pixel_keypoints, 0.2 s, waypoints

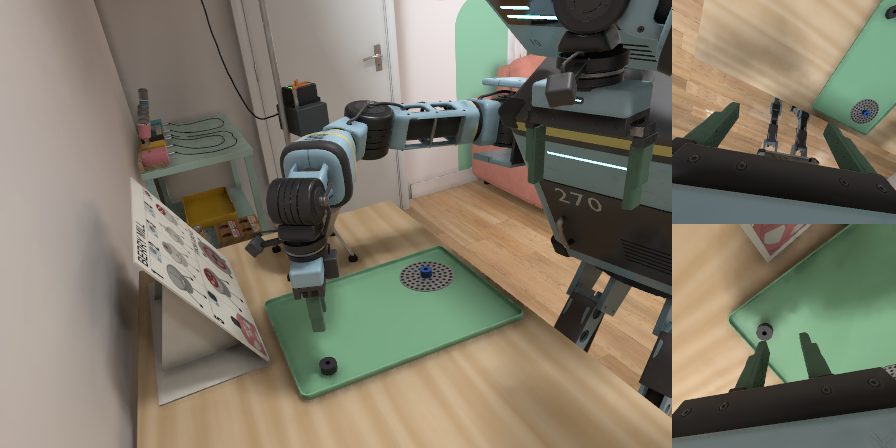R -28 150 805, 14 88 45, 1 -46 89, 40. L 292 -48 582, 14 88 45, -56 -30 77, 110. Base. Camera 1442, -14 -89 -45

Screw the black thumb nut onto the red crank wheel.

R475579467486691467487654470 L751288500694421500797460500 B500501500
